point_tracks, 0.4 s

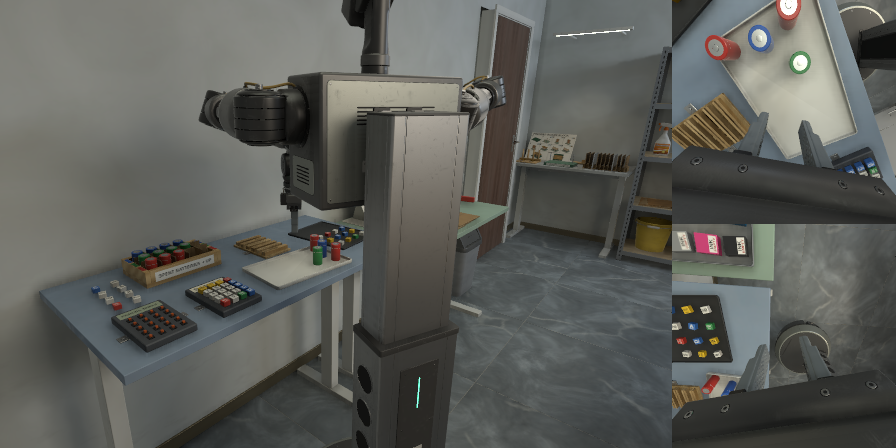R 280 -117 1487, -1 96 29, 91 13 -38, 42. L -137 9 1354, -1 96 29, 7 29 -95, 42. Base. Camera 545, 1 -96 -30
0: (413.8, 158.2, 1.452)
1: (403.3, 190.3, 1.499)
2: (420.0, 191.9, 1.476)
10: (293.3, 190.4, 1.319)
11: (293.7, 228.5, 1.324)
12: (294.2, 222.9, 1.383)
base: (0.000, 0.000, 0.000)

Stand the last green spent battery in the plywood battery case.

0: (413.9, 158.2, 1.452)
1: (403.4, 190.3, 1.499)
2: (420.1, 192.0, 1.475)
10: (315.6, 200.5, 1.325)
11: (316.0, 238.4, 1.331)
12: (315.5, 232.4, 1.390)
base: (0.000, 0.000, -0.001)
